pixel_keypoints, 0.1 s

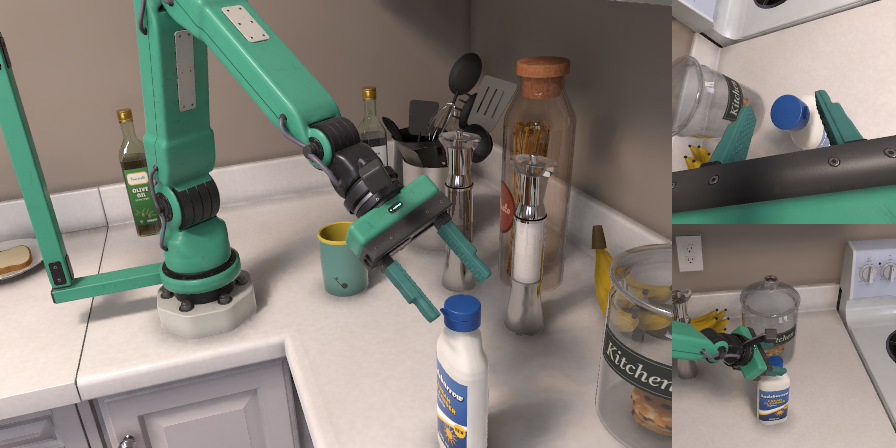R 128 71 655, 61 75 -25, -79 54 -28, 64. Camera 578, -8 -91 -42

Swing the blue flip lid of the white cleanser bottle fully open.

R552487499648580502592647503
